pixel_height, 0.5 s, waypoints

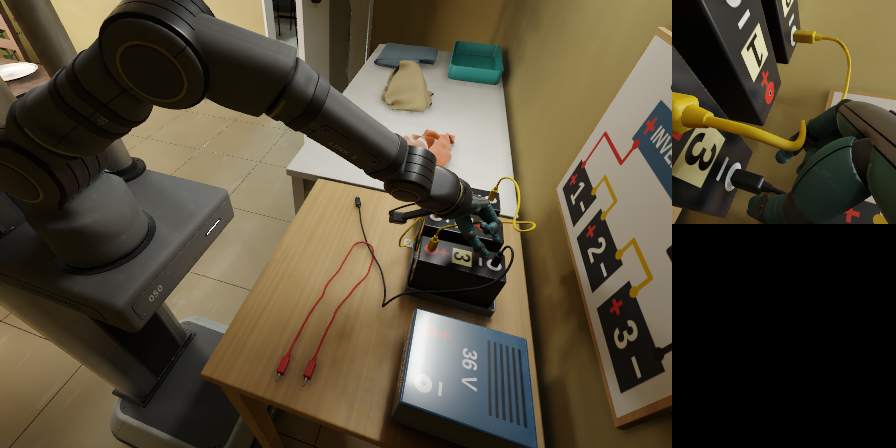R 269 405 359, 52 72 -46, 67 -1 74, 20, tips 13 16 104, 13 62 105, 5 37 61. Base. Camera 545, 1 71 71, 100 -2 0

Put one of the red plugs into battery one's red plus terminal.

R405254149504554463499t500501500i500500500m500500501 B500500500
